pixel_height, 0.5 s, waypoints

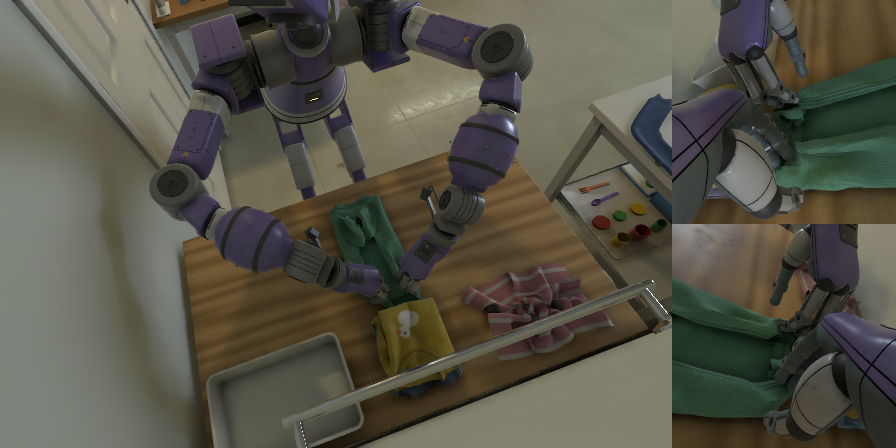R -28 831 298, 0 100 0, 100 0 -4, 29, tips 15 25 124, 21 69 125, 4 69 125, -13 70 121. L 87 831 332, 0 100 0, 73 0 68, 30, tips 15 -25 124, 21 -69 125, 4 -69 125, -13 -70 122. Base. Camera 872, -10 86 50, 99 11 0

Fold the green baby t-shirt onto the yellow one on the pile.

R365290025500499500499t500500500i500500500m500500500r500499500 L410275024500500500499t500500500i500500500m500500500r500500500 B500500500
